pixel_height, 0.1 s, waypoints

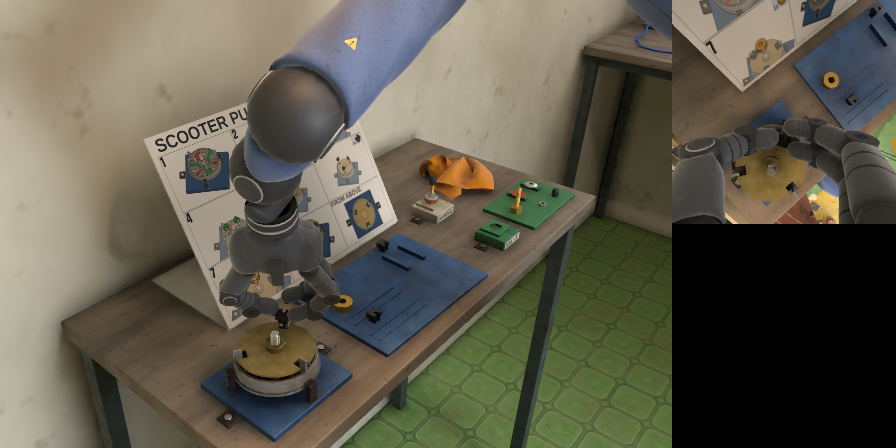R -67 554 705, 1 95 31, 99 -5 10, 7, tips 0 -18 159, 15 9 159, -15 15 161. Base. Camera 642, 0 51 86, 100 -1 0

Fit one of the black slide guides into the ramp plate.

R282310085500500500493t500502499i500500500m500496498 B500500500
